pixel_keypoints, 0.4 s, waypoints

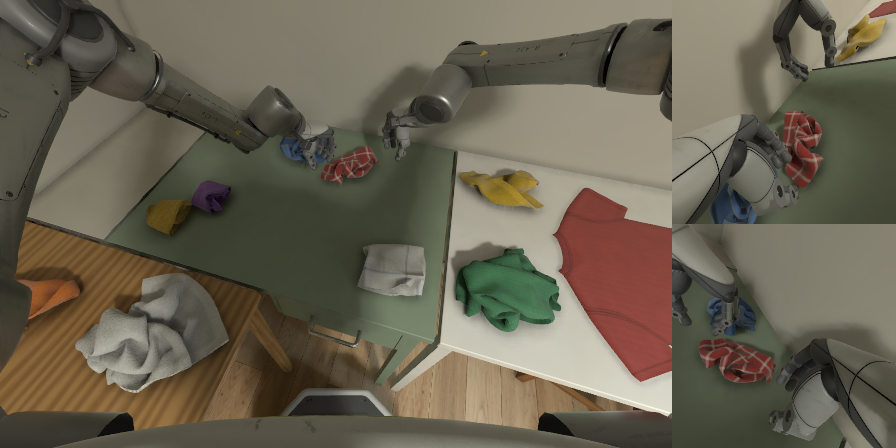R 152 -194 757, 0 59 80, -26 -78 57, 35, tips 14 25 134, 25 76 136, 6 77 135, -11 78 132. L -41 -174 797, 2 57 82, -67 62 -41, 32, tips 15 -26 134, 24 -74 136, 6 -75 135, -11 -75 131. Base. Head 0 53. Camera 1393, 0 -59 -81

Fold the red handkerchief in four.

R565325500561397503554379497t500500500m500500500 L487375564486432555493414559t500500500i500499500m500501500r500500500 B500500500 E500500
